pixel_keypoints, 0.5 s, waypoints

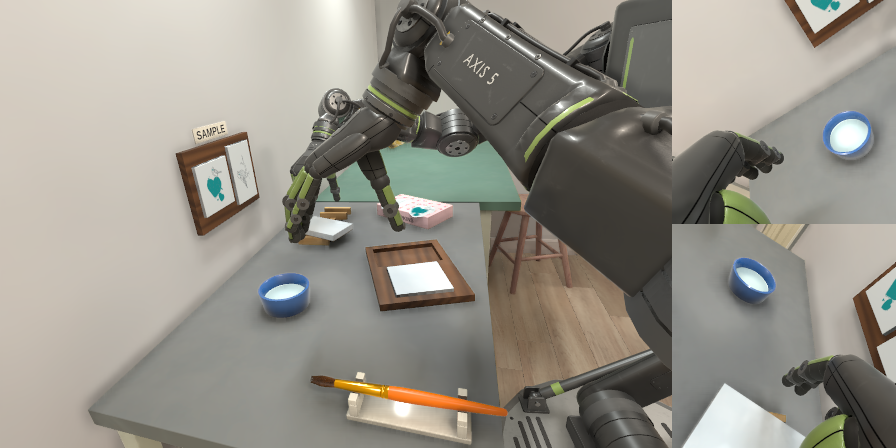R -35 -42 812, 11 92 38, -62 37 -69, 96, tips 15 -12 123, 24 105 124, 6 107 125, -9 40 66, -22 39 60. L 15 0 444, 11 92 37, 98 -4 -18, 96, tips 15 12 123, 21 -106 124, 4 -106 125, -13 -107 122, -28 -104 102. Base. Camera 341, -11 -92 -38

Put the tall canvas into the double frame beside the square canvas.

R477400505498468501467493509t500509502i500491502m500494501r500500500l500500500 L500348500559496500465502500 B500500500
